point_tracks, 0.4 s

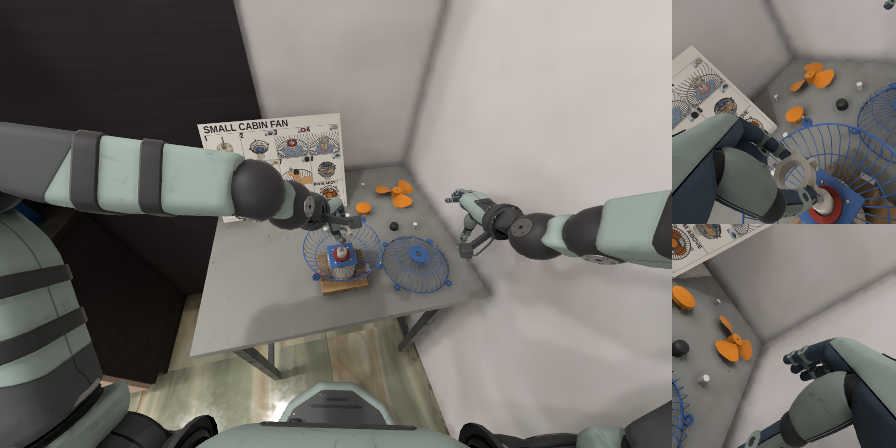R 288 -14 533, 7 32 94, -15 -93 33, 81, tips 13 -10 103, 18 89 104, 3 89 105, -11 90 102. L 14 15 496, 32 66 68, -14 75 -65, 19, tips 13 -17 104, 13 -59 105, 5 -38 53, -8 -36 47. Base. Camera 560, 0 -66 -75
0: (484.1, 195.1, 0.419)
1: (463.2, 237.4, 0.516)
2: (449.5, 198.2, 0.549)
3: (0.013, -0.010, 0.103)
4: (0.018, 0.089, 0.104)
5: (0.003, 0.089, 0.105)
6: (-0.011, 0.090, 0.102)
10: (322.3, 188.6, 0.414)
11: (340.4, 236.8, 0.483)
12: (342.6, 223.4, 0.509)
13: (0.013, -0.017, 0.104)
14: (0.013, -0.059, 0.105)
15: (0.005, -0.038, 0.053)
16: (-0.008, -0.036, 0.047)
base: (0.000, 0.000, 0.000)

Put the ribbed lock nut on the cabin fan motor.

0: (484.2, 195.2, 0.419)
1: (463.3, 237.5, 0.516)
2: (449.6, 198.3, 0.549)
10: (323.1, 192.1, 0.418)
11: (341.4, 236.8, 0.492)
12: (342.7, 228.6, 0.508)
13: (0.015, -0.034, 0.100)
14: (0.014, -0.042, 0.100)
